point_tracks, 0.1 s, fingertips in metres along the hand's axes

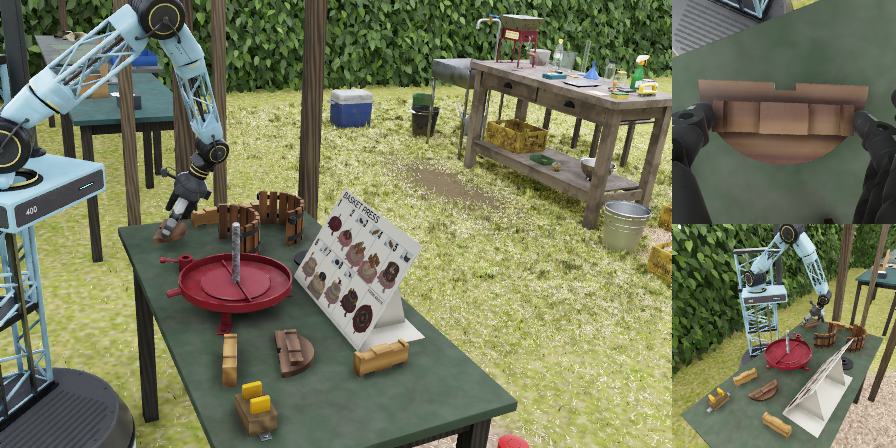R -514 -6 2092, -50 82 28, -4 -35 94, 128, tips 0 -77 177, 30 103 172, 0 75 179, -30 106 172. Base. Camera 909, 6 -92 -38
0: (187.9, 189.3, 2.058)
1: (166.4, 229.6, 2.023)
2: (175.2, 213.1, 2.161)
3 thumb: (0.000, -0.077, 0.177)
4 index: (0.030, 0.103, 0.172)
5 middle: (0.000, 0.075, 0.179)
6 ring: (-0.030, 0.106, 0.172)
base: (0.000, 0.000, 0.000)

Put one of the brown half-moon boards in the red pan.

0: (187.7, 188.4, 2.056)
1: (166.6, 227.8, 2.028)
2: (174.9, 213.1, 2.153)
3 thumb: (0.000, -0.049, 0.179)
4 index: (0.030, 0.096, 0.176)
5 middle: (0.000, 0.030, 0.179)
6 ring: (-0.030, 0.108, 0.171)
